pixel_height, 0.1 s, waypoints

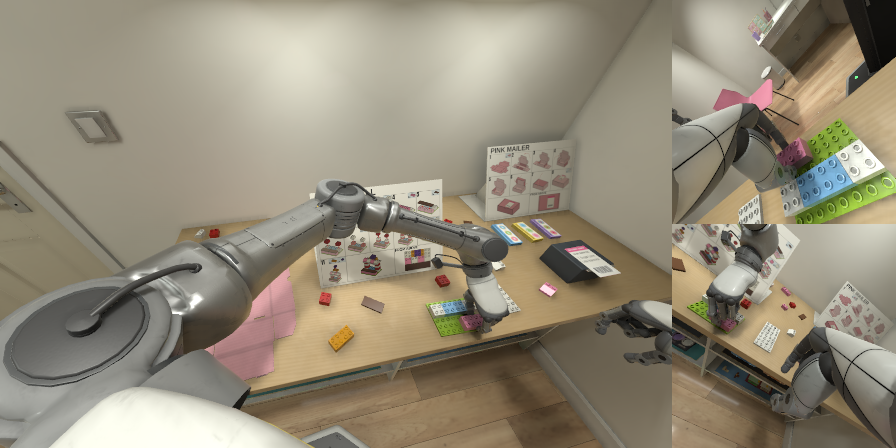R 574 494 192, 0 100 0, -15 0 99, 22, tips 14 24 134, 16 77 136, 7 47 80, -10 43 71. L 375 604 293, 19 98 3, -22 1 97, 13, tips 15 -30 133, 19 -71 135, 7 -48 68, -11 -46 60. Base. Head 29 41. Camera 638, 0 66 75, 100 0 0

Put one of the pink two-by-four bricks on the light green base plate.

R616341144500500500501t500500500i500500499m500500499r500500500 L474320032501501500487t514472490i502528489m500500501r500500500 B500499500 E496500
